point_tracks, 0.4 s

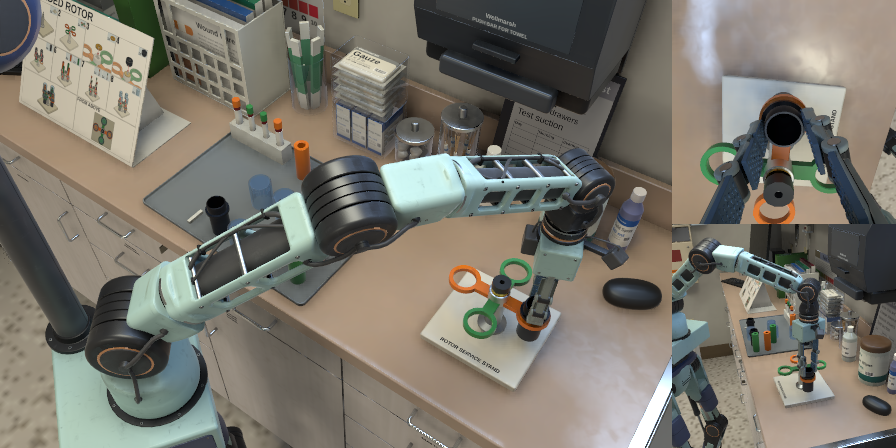R 334 129 1125, 2 67 74, -27 72 -64, 39. Base. Camera 1077, -3 -66 -75
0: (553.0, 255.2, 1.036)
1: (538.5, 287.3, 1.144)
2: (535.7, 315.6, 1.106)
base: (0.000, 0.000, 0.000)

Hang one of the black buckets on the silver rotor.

0: (552.4, 255.7, 1.037)
1: (537.8, 289.4, 1.143)
2: (535.3, 314.2, 1.109)
